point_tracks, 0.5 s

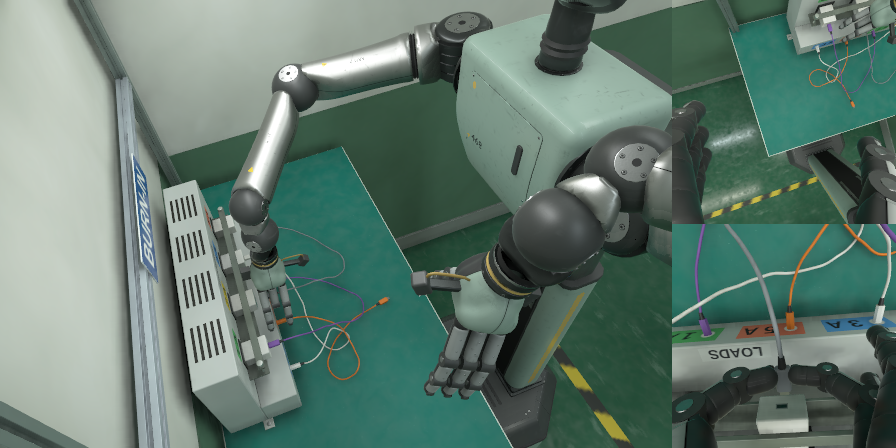R -154 174 1123, 0 66 75, 33 71 -63, 7, tips 0 -14 128, 23 77 145, 0 11 130, -23 77 145. L 140 138 605, -27 57 78, 2 -80 60, 126, tips 0 76 145, 23 -74 147, 0 -74 147, -23 -74 147. Base. Camera 1110, -10 -64 -76
0: (265.5, 265.7, 1.033)
1: (269.9, 290.6, 1.131)
2: (272.6, 299.6, 1.114)
3: (0.000, -0.014, 0.128)
4: (0.023, 0.077, 0.145)
5: (0.000, 0.011, 0.130)
6: (-0.023, 0.077, 0.145)
10: (491.1, 286.4, 0.512)
11: (436.6, 280.1, 0.649)
12: (449.7, 385.7, 0.562)
13: (0.000, 0.076, 0.145)
14: (0.023, -0.074, 0.147)
15: (0.000, -0.074, 0.147)
16: (-0.023, -0.074, 0.147)
base: (0.000, 0.000, 0.000)

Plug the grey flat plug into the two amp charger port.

0: (264.0, 264.8, 1.034)
1: (268.6, 291.4, 1.130)
2: (270.6, 298.0, 1.117)
3: (0.000, -0.003, 0.121)
5: (0.000, -0.008, 0.118)
6: (-0.023, 0.077, 0.146)
10: (491.2, 286.0, 0.512)
11: (436.7, 280.0, 0.649)
12: (449.8, 385.5, 0.562)
